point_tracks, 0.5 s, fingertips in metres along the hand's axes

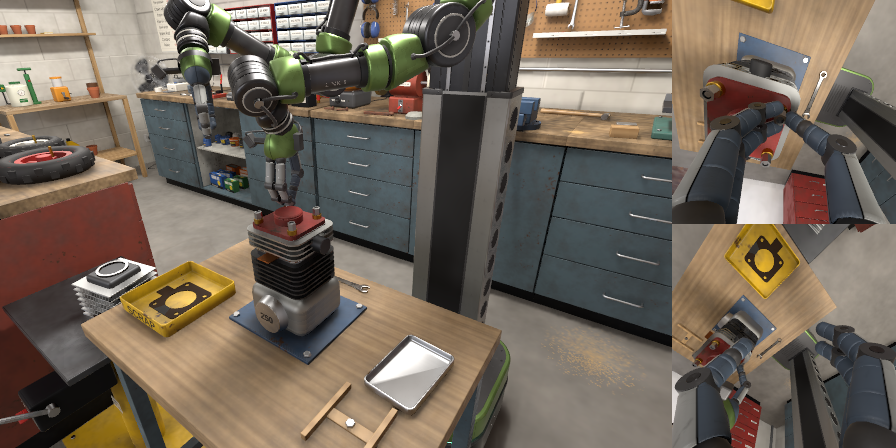R -275 -208 826, 4 90 44, -28 -41 87, 70, tips 0 -45 145, 12 43 147, -12 43 146. L -97 -55 792, 4 90 44, 44 -41 80, 0, tips 0 9 145, 12 -9 146, -12 -8 146. Base. Camera 549, -4 -90 -44
0: (195.0, 65.0, 0.774)
1: (205.8, 129.8, 0.787)
2: (206.1, 121.7, 0.865)
3 thumb: (0.000, -0.045, 0.145)
4 index: (0.012, 0.043, 0.147)
5 middle: (-0.012, 0.043, 0.146)
10: (281.8, 137.7, 0.739)
11: (290.3, 194.2, 0.800)
12: (285.0, 197.7, 0.784)
13 thumb: (0.000, 0.009, 0.145)
14 index: (0.012, -0.009, 0.146)
15 middle: (-0.012, -0.008, 0.146)
base: (0.000, 0.000, 0.000)

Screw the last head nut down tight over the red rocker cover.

0: (194.9, 65.1, 0.774)
1: (205.7, 130.0, 0.787)
2: (206.0, 121.8, 0.865)
10: (280.8, 137.3, 0.740)
11: (288.2, 193.1, 0.805)
12: (284.9, 198.4, 0.779)
13 thumb: (0.000, 0.014, 0.146)
14 index: (0.012, -0.014, 0.146)
15 middle: (-0.012, -0.013, 0.147)
